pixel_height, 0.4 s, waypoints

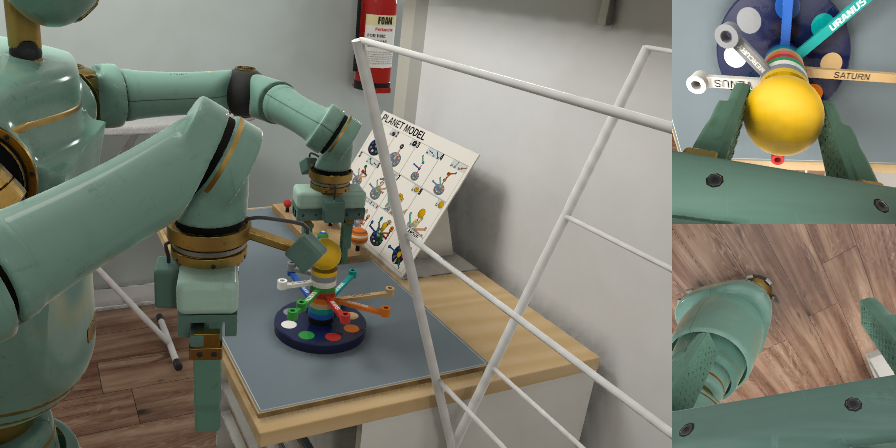R -91 356 516, 0 100 0, 15 0 -99, 110. L 13 451 1012, 0 100 1, 97 0 23, 51. Base. Camera 601, 2 36 93, 100 -7 0

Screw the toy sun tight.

R209374245 L324255151498602501490 B500500500
